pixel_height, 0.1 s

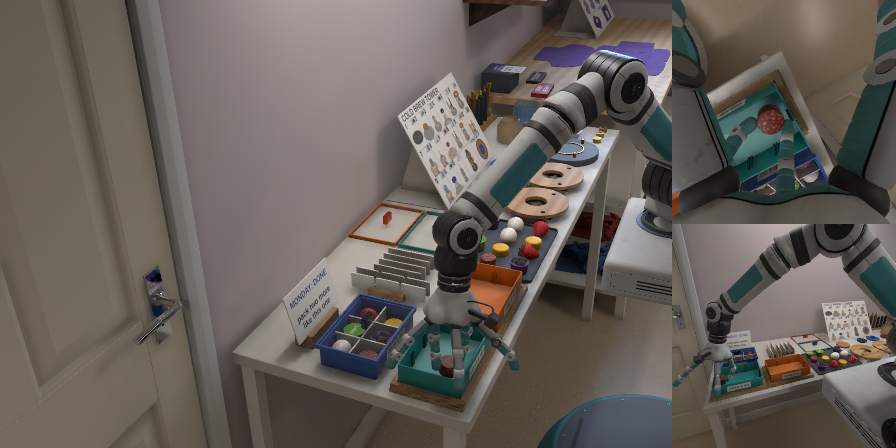R 157 903 1130, -8 97 -23, -95 0 31, 157, tips 0 -119 127, 112 -37 129, 68 94 130, -11 23 156, -43 -13 147. Base. Camera 988, -3 47 88, 100 6 0

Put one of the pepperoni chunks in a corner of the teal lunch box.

R448374059500500500499t500500500i500500500m501501499r499498500l502502500 B500500500
